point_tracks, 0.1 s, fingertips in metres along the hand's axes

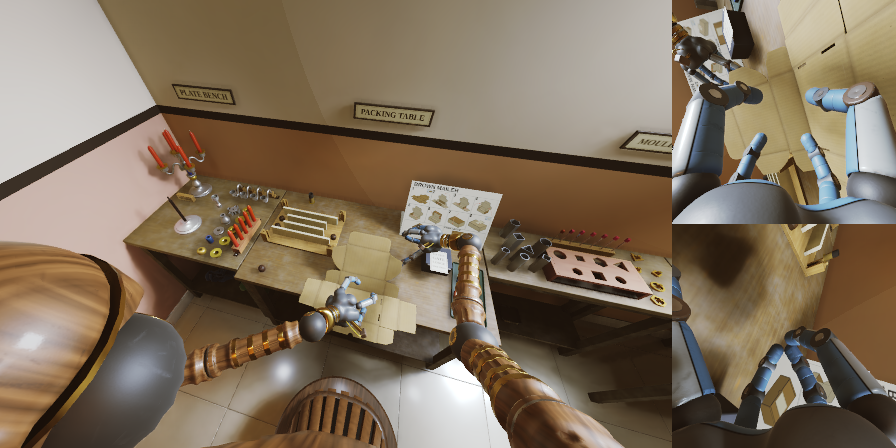R 345 60 1092, -62 -6 79, 44 -85 28, 146, tips 0 -151 152, 15 0 179, 0 15 179, -15 0 179. L 95 288 889, 58 -5 81, 21 97 -9, 88, tips 0 54 178, 54 0 179, 0 -53 179, -54 0 178. Base. Camera 1754, 0 -66 -75
0: (429.0, 238.0, 0.998)
1: (399.6, 250.5, 1.069)
2: (411.5, 220.9, 1.116)
3 thumb: (0.000, -0.151, 0.152)
4 index: (0.015, 0.000, 0.179)
5 middle: (0.000, 0.015, 0.179)
6 ring: (-0.015, 0.000, 0.179)
10: (342.2, 306.2, 0.791)
11: (362.0, 309.2, 0.884)
12: (356.0, 281.9, 0.893)
13 thumb: (0.000, 0.054, 0.178)
14 index: (0.054, 0.000, 0.179)
15 middle: (0.000, -0.053, 0.179)
16 ring: (-0.054, 0.000, 0.178)
base: (0.000, 0.000, 0.000)

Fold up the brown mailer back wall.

0: (428.9, 238.1, 0.999)
1: (399.6, 250.6, 1.069)
2: (411.4, 221.0, 1.116)
3 thumb: (0.000, -0.150, 0.152)
10: (342.2, 305.8, 0.792)
11: (362.0, 308.9, 0.884)
12: (356.1, 281.6, 0.894)
14 index: (0.054, 0.000, 0.178)
